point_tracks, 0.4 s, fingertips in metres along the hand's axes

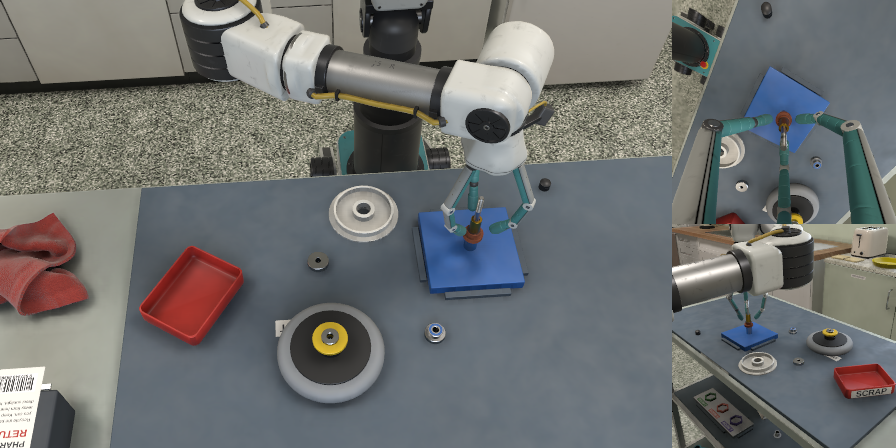R 204 -6 1025, 2 59 81, 6 81 -59, 40, tips 0 -27 199, 23 14 199, -23 14 199. Camera 928, -2 -59 -81
0: (488.3, 164.8, 0.928)
1: (471.7, 202.5, 1.042)
2: (479.3, 236.0, 1.007)
3 thumb: (0.000, -0.027, 0.199)
4 index: (0.023, 0.014, 0.199)
5 middle: (-0.023, 0.014, 0.199)

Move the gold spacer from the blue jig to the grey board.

0: (488.0, 165.8, 0.930)
1: (472.0, 205.3, 1.042)
2: (478.6, 234.7, 1.011)
3 thumb: (0.000, -0.023, 0.199)
4 index: (0.019, 0.011, 0.199)
5 middle: (-0.019, 0.011, 0.199)
